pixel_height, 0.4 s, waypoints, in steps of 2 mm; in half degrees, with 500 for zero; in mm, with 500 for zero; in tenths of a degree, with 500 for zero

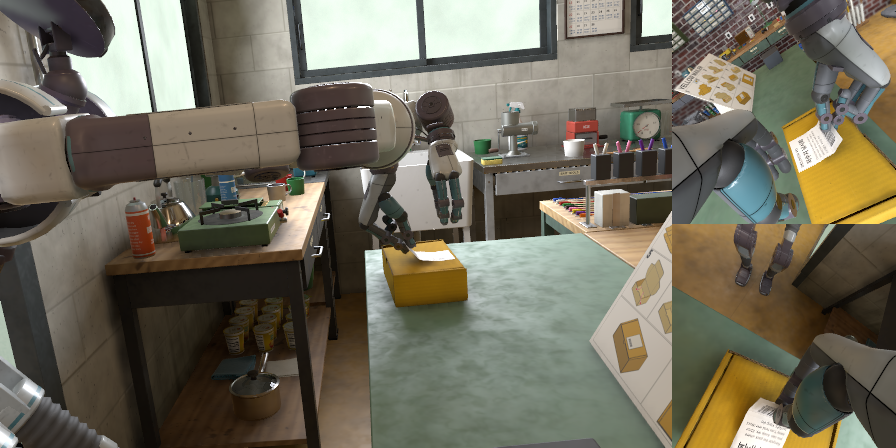R 118 354 1263, 58 82 3, -81 56 17, 0, tips 21 48 154, 25 64 155, 9 56 79. L 222 313 1344, 0 100 2, -10 -2 100, 29, tips 22 -33 153, 30 -83 155, 5 -83 154. Base. Camera 1280, -2 23 97, 100 9 0

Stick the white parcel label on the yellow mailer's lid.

R402243463t503509497i502493498m500500500 L437224476500500500501t500500500i500500500m500500500 B500500500
